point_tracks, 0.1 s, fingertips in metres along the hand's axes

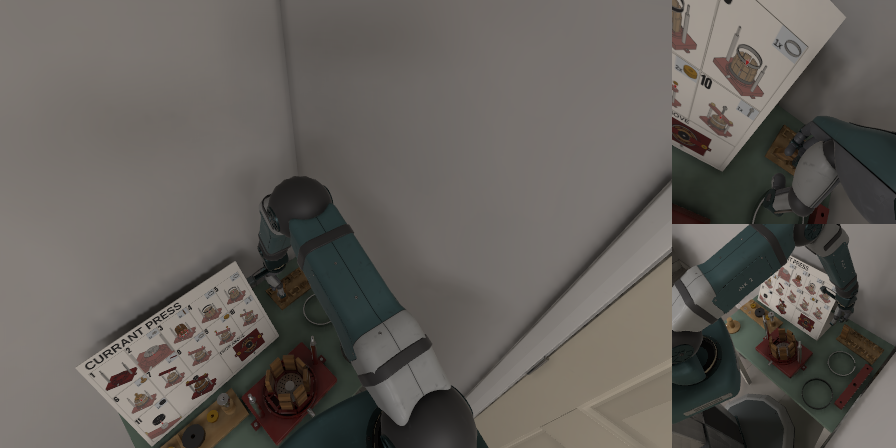R -179 217 1008, 26 87 41, -52 -23 82, 18, tips 16 24 106, 17 70 108, 6 43 75. Base. Camera 1014, 0 -69 -72
0: (263.8, 261.1, 0.958)
1: (279.8, 295.4, 0.992)
2: (275.2, 290.4, 1.023)
3 thumb: (0.016, 0.024, 0.106)
4 index: (0.017, 0.070, 0.108)
5 middle: (0.006, 0.043, 0.075)
base: (0.000, 0.000, 0.000)

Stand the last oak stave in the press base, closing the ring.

0: (262.7, 254.2, 0.983)
1: (280.4, 286.4, 1.022)
2: (275.0, 281.9, 1.052)
3 thumb: (0.016, 0.023, 0.106)
4 index: (0.017, 0.071, 0.107)
